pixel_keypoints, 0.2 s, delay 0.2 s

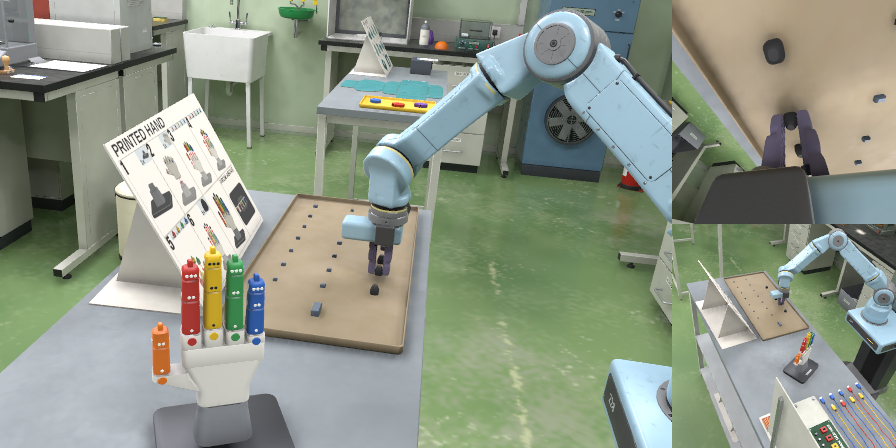R 84 78 1192, -6 93 36, -98 -12 13, 14. Base. Camera 1430, 7 -93 -37

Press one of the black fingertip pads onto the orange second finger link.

R535446433535549435523546436 B500500500
